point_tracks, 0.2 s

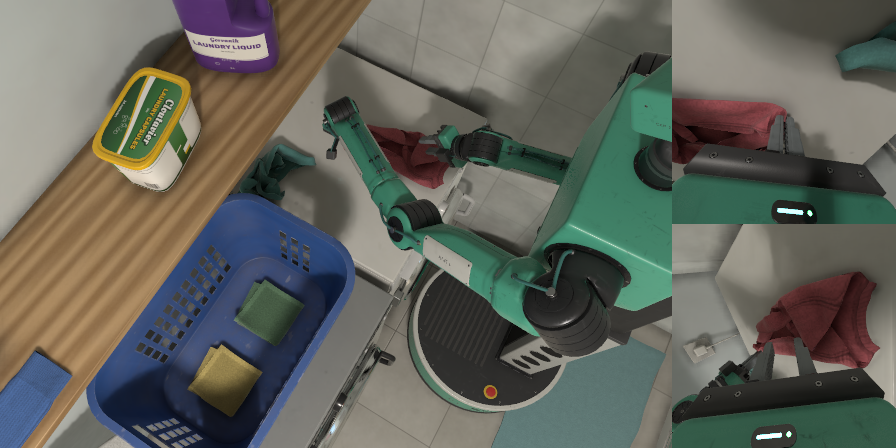R 255 -219 1488, -54 -16 83, 54 69 48, 30. L 29 -239 1557, 8 19 98, -86 -48 16, 3. Base. Camera 1403, -2 -36 -93
0: (457.9, 146.0, 1.389)
1: (422.3, 137.7, 1.476)
2: (430.5, 151.2, 1.500)
10: (342.4, 125.7, 1.439)
11: (341.5, 139.3, 1.558)
12: (348.4, 142.9, 1.555)
base: (0.000, 0.000, 0.000)

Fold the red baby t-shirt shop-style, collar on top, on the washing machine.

0: (446.1, 136.6, 1.405)
1: (414.1, 129.9, 1.499)
2: (423.4, 143.0, 1.520)
10: (342.2, 125.8, 1.439)
11: (341.9, 139.6, 1.558)
12: (347.8, 142.7, 1.555)
